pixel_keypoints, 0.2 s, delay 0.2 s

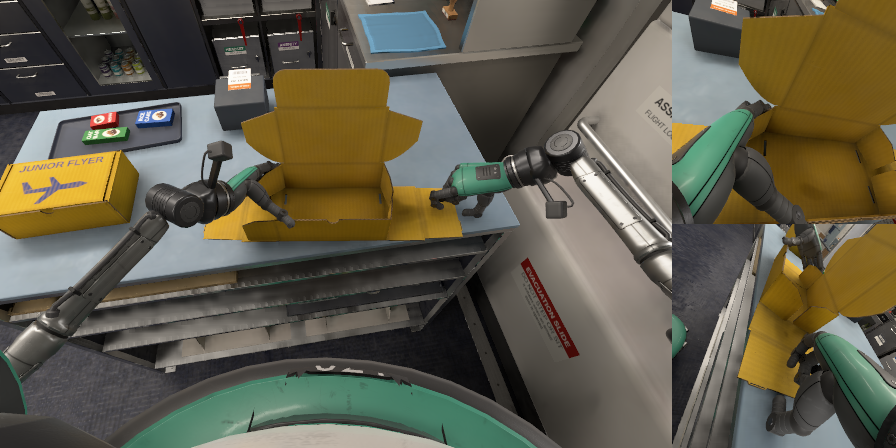R 240 -25 671, -15 51 85, -97 -22 -4, 24, tips 16 20 107, 16 74 108, 6 44 74, -10 40 66, -21 39 59. L -90 -53 628, 80 29 53, 21 69 -69, 96, tips 15 32 110, 21 -126 110, 4 -127 112, -13 -127 108, -30 -123 87. Base. Head 4 56. Camera 557, 0 -54 -84

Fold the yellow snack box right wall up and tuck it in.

R643428502624486502601478502t500500500i500500500m500500500r500500500l500500500 L395427504457488508450434500t497497502i499502501m500500500r500500500l501501500
